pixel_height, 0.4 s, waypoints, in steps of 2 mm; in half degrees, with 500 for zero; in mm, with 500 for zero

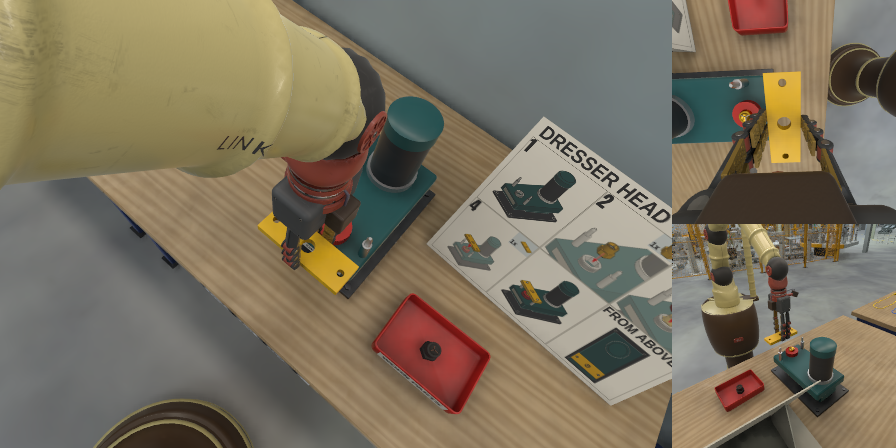R 24 488 204, 0 100 0, -64 0 -77, 51. Camera 1514, 12 89 43, 99 -13 0

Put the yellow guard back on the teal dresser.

R340204526500500500490
